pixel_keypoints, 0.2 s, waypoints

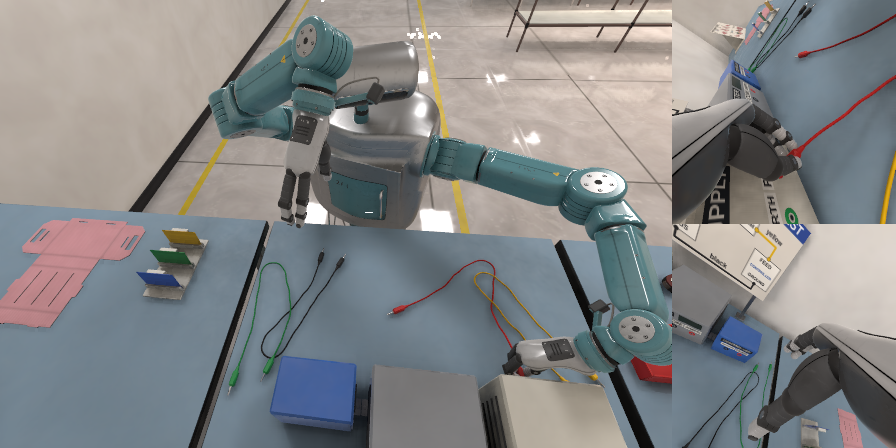R -40 -48 520, 4 64 77, -41 71 -57, 96, tips 15 -12 123, 21 106 124, 4 106 125. L 377 300 613, 2 74 67, 99 6 -10, 7, tips 17 -34 125, 24 -56 126, 4 -57 125. Base. Camera 1556, -4 -64 -77

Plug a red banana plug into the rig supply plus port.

R468368500 L710679497689721498678719497t503471487i496520491m501509496 B500500500
